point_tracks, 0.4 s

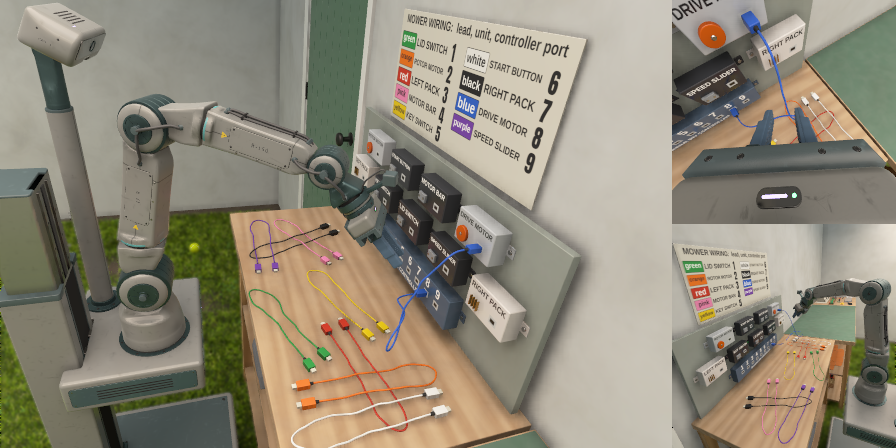R 120 64 869, 60 76 25, -20 45 -87, 30. Base. Camera 1562, 7 -87 -48
0: (360.0, 208.6, 0.838)
1: (396.1, 248.7, 0.890)
2: (394.0, 261.6, 0.847)
base: (0.000, 0.000, 0.000)

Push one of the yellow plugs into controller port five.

0: (342.1, 226.2, 0.935)
1: (374.9, 269.5, 0.960)
2: (363.6, 279.8, 0.922)
